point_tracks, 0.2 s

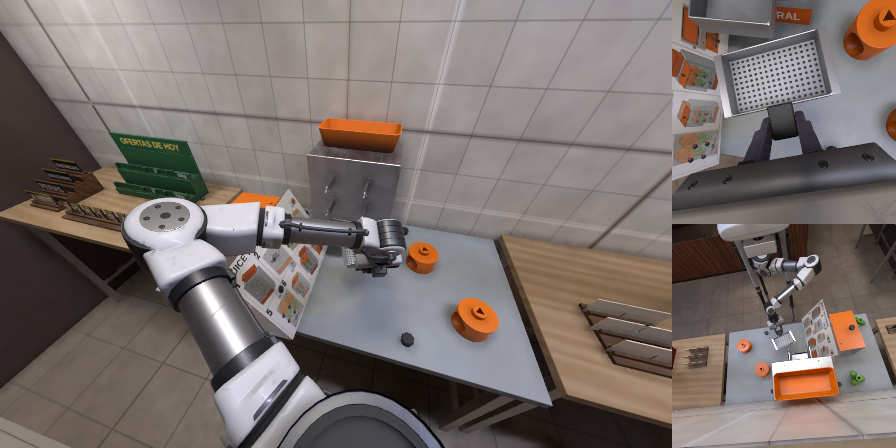R 103 129 652, 0 45 89, 100 -7 4, 32. Base. Camera 718, 0 -76 -65
0: (377.6, 254.0, 0.545)
1: (361.7, 268.0, 0.651)
2: (379.2, 266.6, 0.653)
base: (0.000, 0.000, 0.000)

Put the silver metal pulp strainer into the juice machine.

0: (352.4, 253.4, 0.554)
1: (345.2, 264.4, 0.665)
2: (359.5, 265.7, 0.661)
